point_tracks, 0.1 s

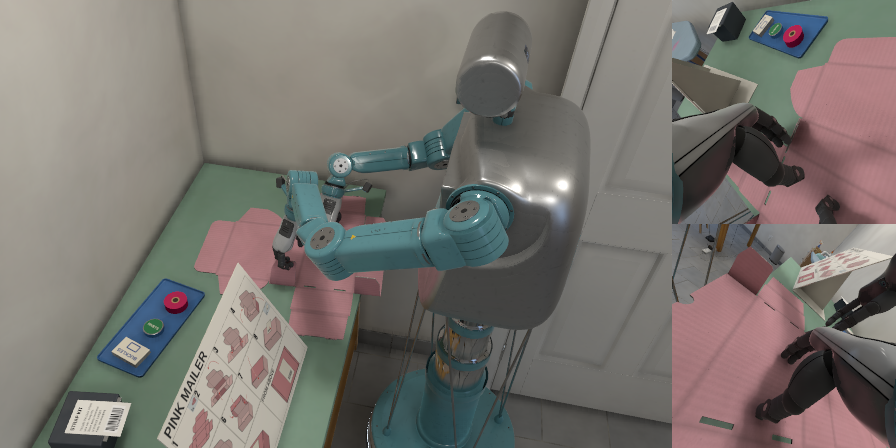R -21 52 1773, -3 74 68, -38 62 -69, 78, tips 16 -1 124, 21 92 126, 5 92 125. L -111 74 1643, 20 47 86, 54 -78 30, 41, tips 15 -17 125, 21 -68 124, 4 -76 126. Base. Camera 2085, 1 -73 -68
0: (328.3, 209.4, 1.692)
1: (334.2, 230.5, 1.807)
2: (320.7, 252.9, 1.739)
3: (0.016, -0.001, 0.124)
4: (0.021, 0.092, 0.126)
5: (0.005, 0.092, 0.125)
10: (279.6, 230.2, 1.540)
11: (299.0, 242.4, 1.652)
12: (285.8, 261.0, 1.633)
13: (0.015, -0.017, 0.125)
14: (0.021, -0.068, 0.124)
15: (0.004, -0.076, 0.126)
base: (0.000, 0.000, 0.000)

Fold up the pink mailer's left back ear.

0: (328.8, 212.8, 1.701)
1: (335.1, 233.1, 1.816)
2: (321.6, 255.8, 1.750)
3: (0.015, 0.000, 0.124)
4: (0.021, 0.094, 0.126)
5: (0.004, 0.093, 0.125)
10: (281.4, 228.9, 1.566)
11: (300.8, 240.3, 1.679)
12: (287.1, 259.7, 1.660)
13: (0.015, -0.016, 0.125)
14: (0.021, -0.075, 0.125)
15: (0.004, -0.077, 0.126)
